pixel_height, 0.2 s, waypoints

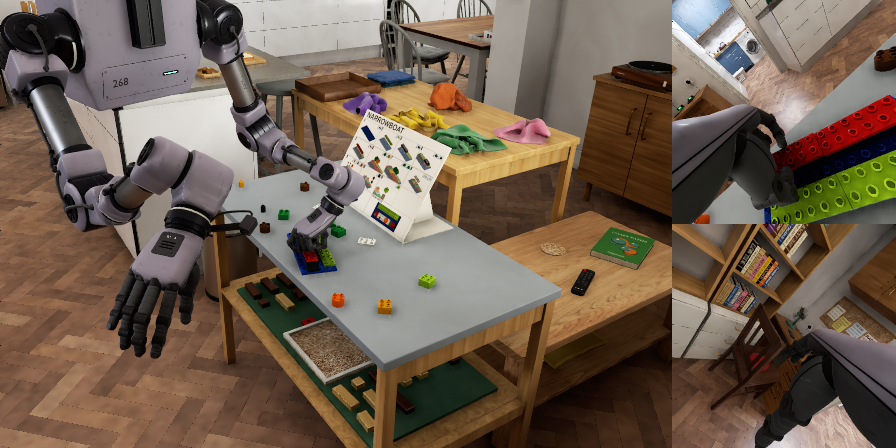R -227 528 690, -16 96 -24, -18 -27 -94, 96, tips 15 -12 123, 26 105 124, 5 106 125, -16 106 122, -40 102 103. L -65 840 1442, 0 100 0, 92 0 38, 15, tips 15 -25 108, 23 -66 109, 5 -44 65, -12 -42 58, -28 -39 52. Base. Camera 869, 0 46 89, 100 -1 0

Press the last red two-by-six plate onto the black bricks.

R167330341t500500500i500500500 L308252029500500500501t500501500i500499500m500500500r500500500l500500500 B500500500
